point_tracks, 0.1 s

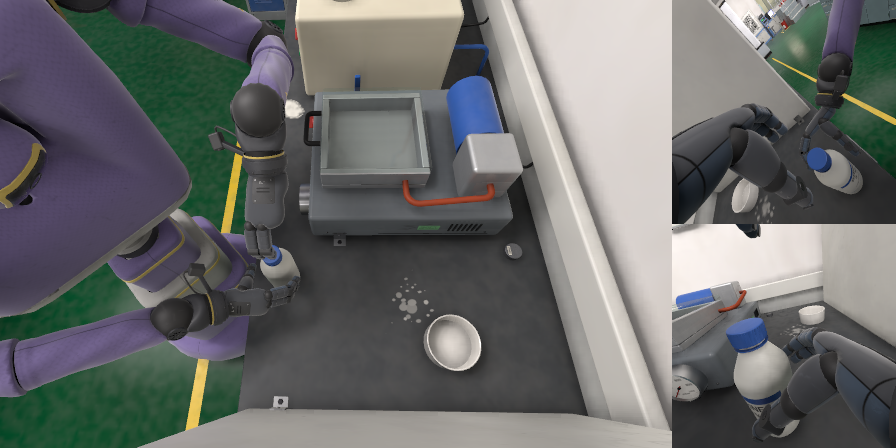R -135 111 682, 32 -40 86, 93 32 -19, 83, tips 17 -11 104, 26 92 107, 7 92 107. L -117 10 556, 6 47 88, 3 -89 46, 74, tips 17 5 106, 26 -84 107, 7 -84 107. Camera 754, -3 -42 -90
0: (239.9, 311.2, 0.579)
1: (250.9, 267.0, 0.692)
2: (293.7, 283.7, 0.672)
3: (0.017, -0.011, 0.104)
4: (0.026, 0.092, 0.107)
5: (0.007, 0.092, 0.107)
10: (247.1, 190.8, 0.450)
11: (271.2, 205.9, 0.577)
12: (264.5, 254.0, 0.534)
13: (0.017, 0.005, 0.106)
14: (0.026, -0.084, 0.107)
15: (0.007, -0.084, 0.107)

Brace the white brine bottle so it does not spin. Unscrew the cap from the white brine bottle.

0: (244.3, 305.2, 0.588)
1: (254.5, 262.7, 0.701)
2: (296.8, 279.2, 0.682)
10: (247.5, 205.1, 0.465)
11: (271.1, 215.4, 0.593)
12: (262.0, 263.2, 0.552)
14: (0.026, -0.085, 0.107)
